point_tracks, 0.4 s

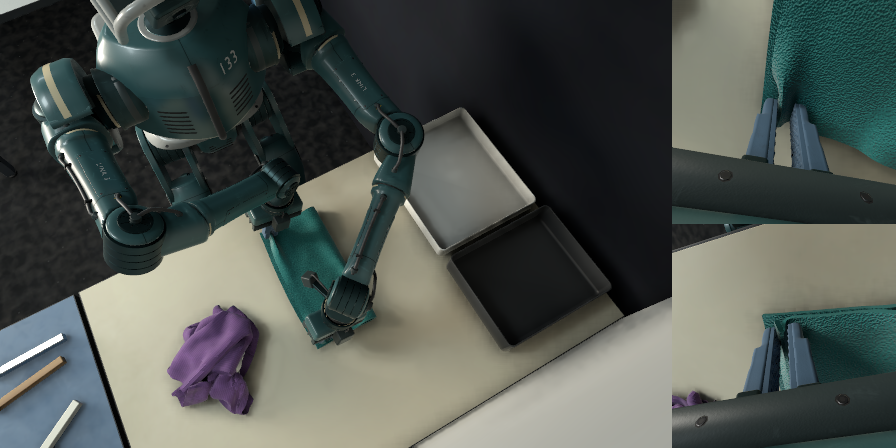R -149 16 1110, -20 50 84, 86 -32 40, 10. L -22 229 1013, -21 50 84, 86 -32 40, 14. Base. Camera 1807, -2 -40 -92
0: (274.4, 201.9, 1.009)
1: (263.2, 232.4, 1.104)
2: (275.1, 228.1, 1.116)
10: (336.5, 313.7, 0.912)
11: (331.3, 330.3, 1.020)
12: (317.2, 337.0, 1.006)
base: (0.000, 0.000, 0.000)

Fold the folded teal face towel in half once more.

0: (272.2, 202.3, 1.007)
1: (253.6, 235.6, 1.094)
2: (280.2, 226.0, 1.121)
10: (333.6, 315.0, 0.909)
11: (335.4, 328.2, 1.024)
12: (307.6, 341.3, 0.997)
